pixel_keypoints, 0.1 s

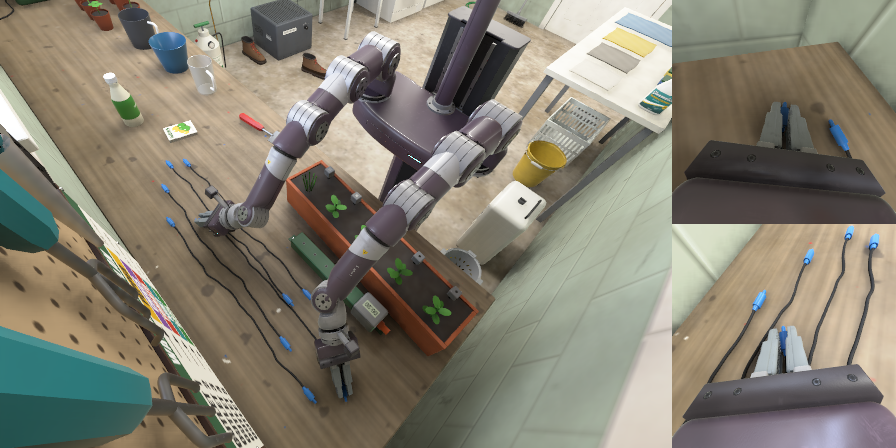R -401 -12 913, -83 5 55, 31 -78 54, 12. L 18 385 712, 16 98 7, -96 18 -23, 12. Base. Camera 1700, 10 -53 -84

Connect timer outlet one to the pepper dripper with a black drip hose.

R392489500365497504368488497 L498670500503745502511741498 B500500500
